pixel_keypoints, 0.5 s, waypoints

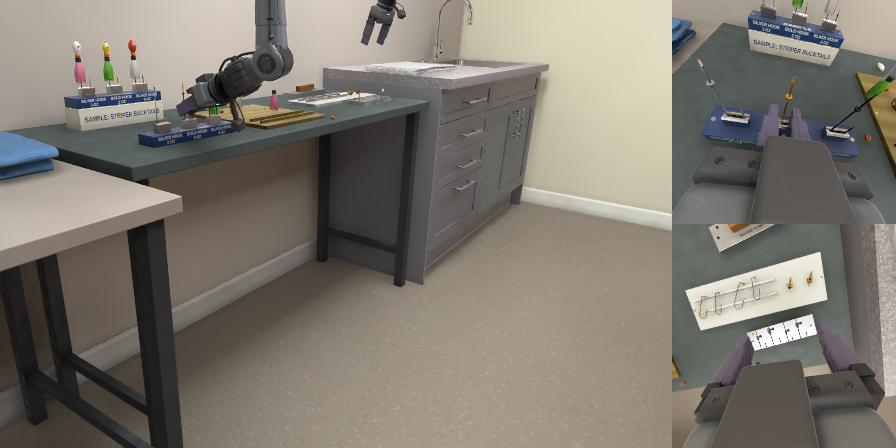R 138 -683 2001, -30 80 52, 61 -26 75, 94. L -361 -279 1297, -76 20 61, 56 -27 78, 18. Base. Camera 1099, 3 -94 -35

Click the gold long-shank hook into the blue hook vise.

R547178500 L382301500354327495348327505
